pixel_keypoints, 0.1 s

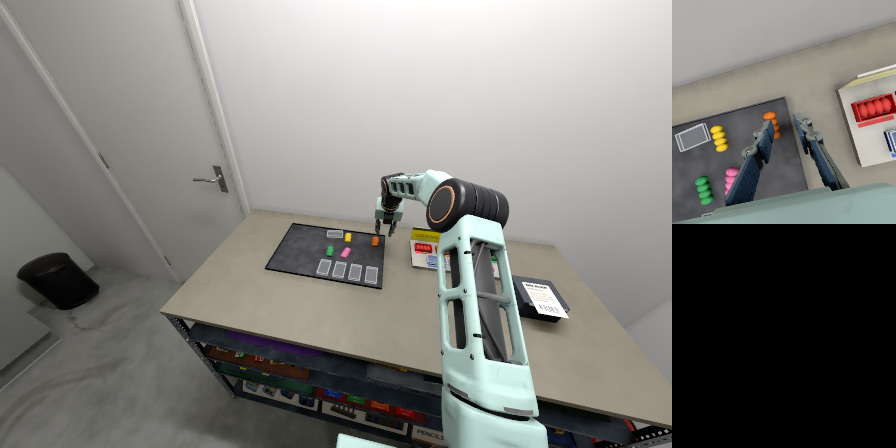R 203 30 937, 7 55 83, 98 12 -17, 37. Base. Camera 665, 0 -80 -60

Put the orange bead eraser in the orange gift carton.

R542486516533510514547513515 B500500500
